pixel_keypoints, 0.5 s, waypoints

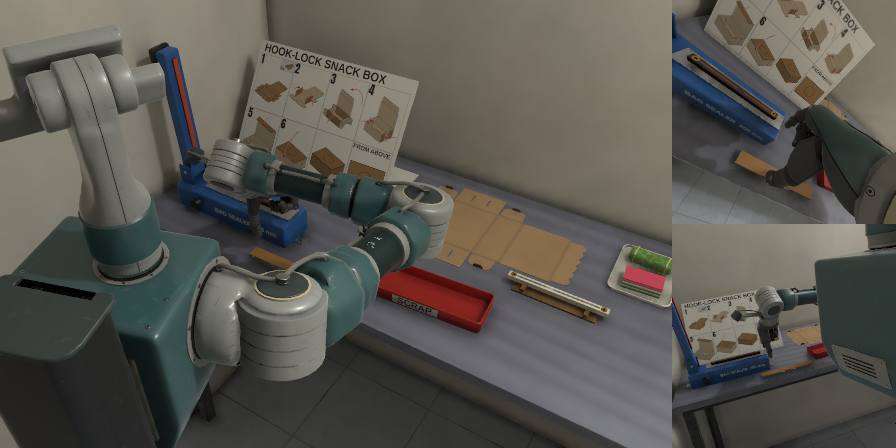R -125 -10 1231, 3 76 65, 54 -55 63, 52, tips 15 2 124, 15 96 126, 6 44 74, -10 40 66, -21 39 60. Camera 860, -1 -78 -63

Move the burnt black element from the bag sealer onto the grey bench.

R411367557411448561424434544t502523483i501477482m500500500r500500501l500500500
